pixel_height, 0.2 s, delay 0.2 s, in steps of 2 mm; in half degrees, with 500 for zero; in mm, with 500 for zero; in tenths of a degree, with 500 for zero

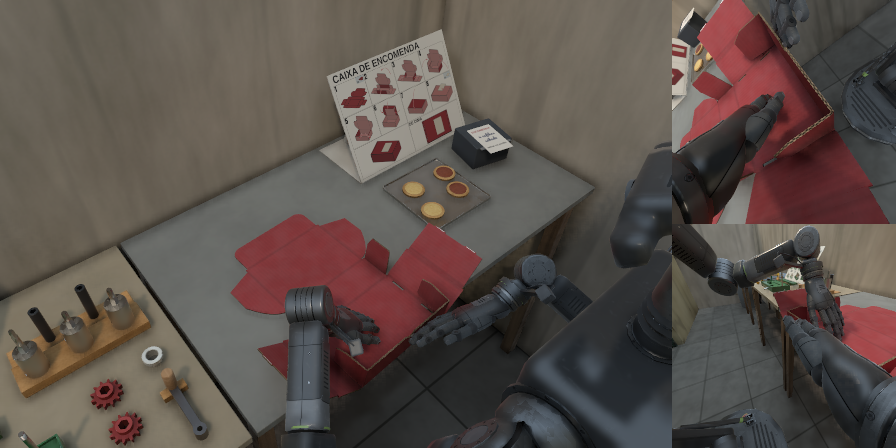R 249 946 567, -19 75 -64, -98 -20 7, 30, tips 56 104 74, 27 143 97, 4 153 102, -18 145 98, -40 122 85. L 5 985 604, -17 98 -14, -70 -21 -69, 30, tips 55 -104 74, 27 -143 96, 3 -155 101, -17 -145 97, -40 -123 85. Base. Camera 1838, 0 71 71, 100 0 0

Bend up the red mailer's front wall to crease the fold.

R482342476500500501499i500500501m500501499r500501498l500501499 L338358423495501503485t500500500i500500501m507513512r500501501l500500500 B500500500
